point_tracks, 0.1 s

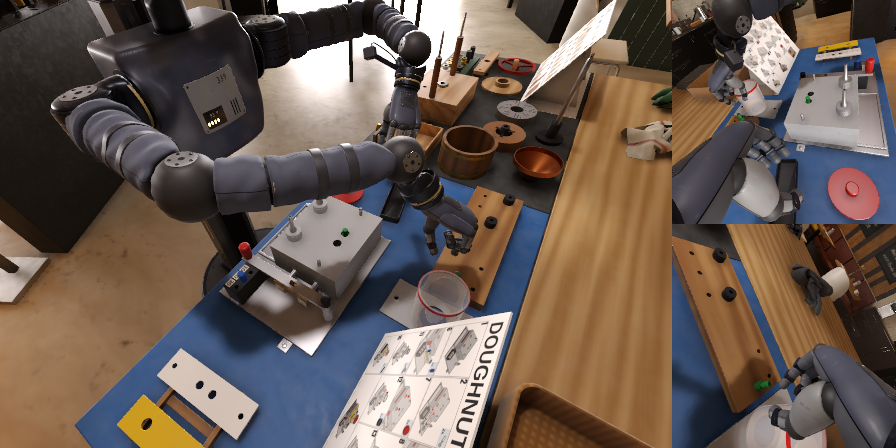R 213 50 613, 3 81 59, 100 2 -7, 13, tips 15 27 124, 15 66 125, 7 44 74, -10 40 66, -22 39 60. L 117 -190 772, -26 65 71, -5 -74 67, 43, tips 15 -18 124, 21 -76 125, 4 -76 125, -13 -76 122, -28 -79 110. Base. Camera 625, -5 -66 -75
0: (456.5, 195.6, 0.542)
1: (435.6, 248.2, 0.614)
2: (452.7, 248.6, 0.611)
3: (0.015, 0.027, 0.124)
4: (0.015, 0.066, 0.125)
5: (0.007, 0.044, 0.074)
6: (-0.010, 0.040, 0.066)
7: (-0.022, 0.039, 0.060)
10: (402.7, 100.2, 0.686)
11: (380.6, 138.4, 0.793)
12: (384.4, 153.3, 0.751)
13: (0.015, -0.018, 0.124)
14: (0.021, -0.076, 0.125)
15: (0.004, -0.076, 0.125)
16: (-0.013, -0.076, 0.122)
17: (-0.028, -0.079, 0.110)
base: (0.000, 0.000, 0.000)

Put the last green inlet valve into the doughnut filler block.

0: (472.2, 202.0, 0.542)
1: (450.2, 254.9, 0.611)
2: (467.7, 255.3, 0.609)
3: (0.015, 0.028, 0.124)
4: (0.014, 0.066, 0.125)
7: (-0.021, 0.039, 0.060)
10: (402.7, 100.1, 0.686)
11: (380.6, 138.3, 0.793)
12: (384.4, 153.2, 0.751)
13: (0.016, -0.018, 0.124)
15: (0.003, -0.076, 0.125)
17: (-0.028, -0.078, 0.110)
